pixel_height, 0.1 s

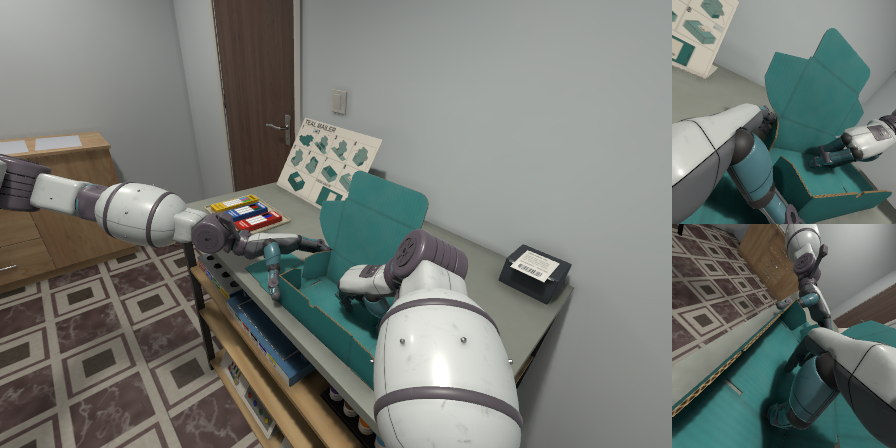R 85 487 485, 15 97 20, -76 -2 65, 41, tips 22 16 153, 21 101 154, 8 54 93. L -42 469 583, 64 44 -63, -72 5 -70, 119, tips 19 28 143, 30 -149 138, 6 -141 146. Base. Camera 509, 3 48 88, 100 -5 0

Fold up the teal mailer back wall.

R363319010498500500485t504511499i501496501m500500500 L308277038500501500500t499490504i500505503m500506502 B500500500
